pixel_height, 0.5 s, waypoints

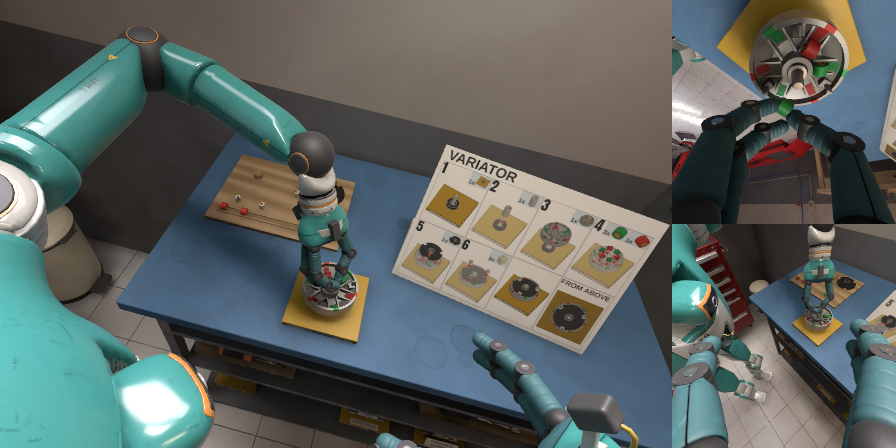R 155 357 111, -57 50 65, 77 5 63, 126, tips 0 -75 146, 12 74 147, -12 74 147. L 74 570 367, 27 90 -34, 82 -2 58, 1, tips 0 11 145, 12 -13 147, -12 -2 144. Base. Camera 687, 10 75 66, 99 -14 0

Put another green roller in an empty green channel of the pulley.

R444394330 L334293086497499499499t500493497i500510497m500499500
